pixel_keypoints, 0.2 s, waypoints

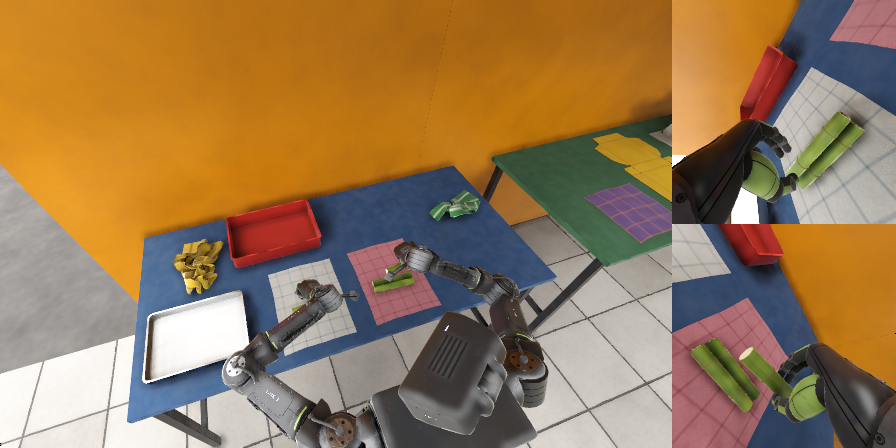R 258 146 1178, 33 52 79, -41 -68 61, 21, tips 14 29 124, 23 65 125, 6 65 125, -10 43 56, -22 42 50. L -100 274 1124, -34 69 64, 27 72 -64, 31, tips 15 -24 124, 23 -70 125, 6 -70 125, -10 -40 66, -22 -39 59. Base. Camera 1909, -2 -67 -74

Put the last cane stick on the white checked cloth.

R559540512567567514564558507t502524492i499488496m500489496r500499500l501499500 L472592477466631482464607488t500500500i500501500m500501500r500500500l500500500 B500500500
